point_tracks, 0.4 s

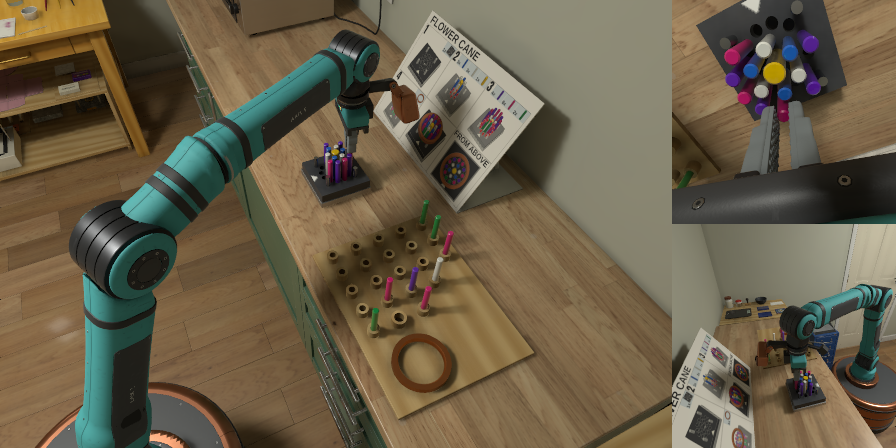R 33 -182 1120, 0 64 77, -24 -75 62, 11. Camera 861, 0 -64 -77
0: (350.9, 100.2, 1.028)
1: (351.2, 148.1, 1.110)
2: (347.7, 139.5, 1.129)

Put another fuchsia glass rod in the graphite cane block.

0: (350.8, 100.6, 1.029)
1: (352.1, 151.0, 1.106)
2: (346.7, 137.6, 1.136)
